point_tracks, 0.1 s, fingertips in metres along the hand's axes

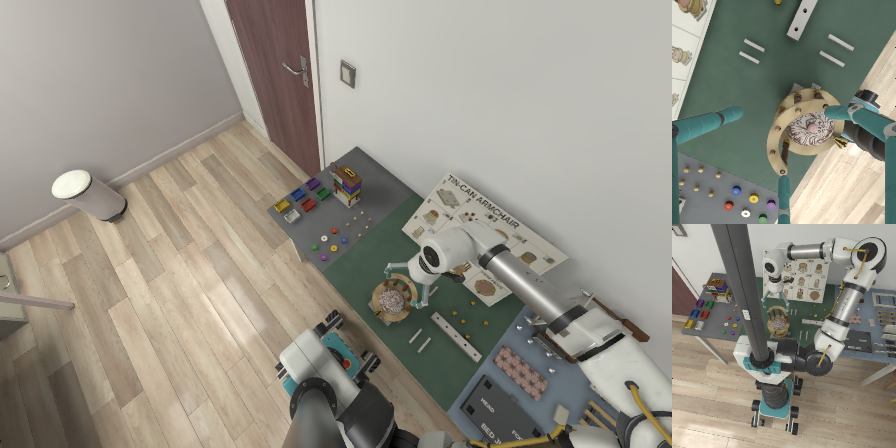R 228 184 759, 0 45 89, -78 56 -28, 109, tips 0 -61 199, 53 30 199, -53 31 199. Base. Camera 1773, 0 -45 -89
0: (419.2, 271.1, 0.652)
1: (421.4, 268.8, 0.777)
2: (392.7, 294.6, 0.741)
3 thumb: (0.000, -0.061, 0.199)
4 index: (0.053, 0.030, 0.199)
5 middle: (-0.053, 0.031, 0.199)
base: (0.000, 0.000, 0.000)

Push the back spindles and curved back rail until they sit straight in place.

0: (418.4, 271.7, 0.658)
1: (420.8, 269.2, 0.783)
2: (392.3, 294.9, 0.747)
3 thumb: (0.000, -0.062, 0.199)
4 index: (0.052, 0.030, 0.199)
